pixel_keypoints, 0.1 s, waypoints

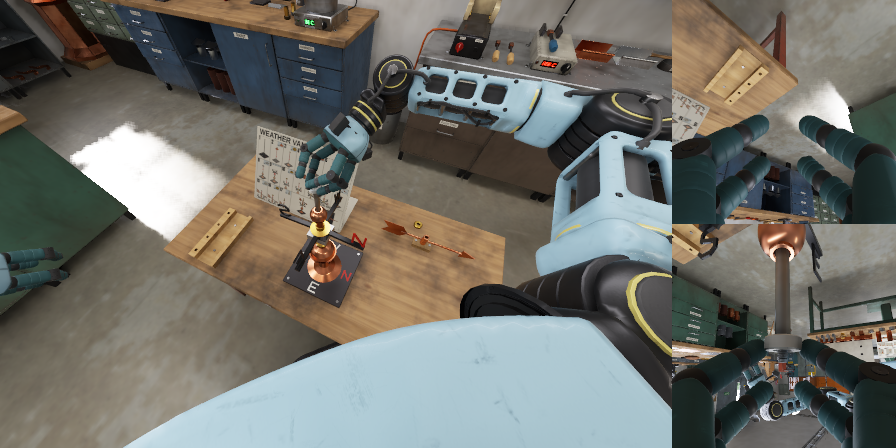R -47 -83 437, -67 71 21, 59 68 -43, 23, tips 19 -20 131, 19 19 131, -19 16 130, -19 -17 130. L -525 83 401, -17 7 98, -94 29 -18, 21, tips 19 19 131, 19 -19 131, -19 -19 131, -19 19 131. Base. Camera 781, 0 -54 -84

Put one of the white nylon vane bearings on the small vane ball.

R515405634474461619481474636t500502499i500497499m500500500r500499500 L121585500197572501220563499i500500500m500499500r500500500 B500500500
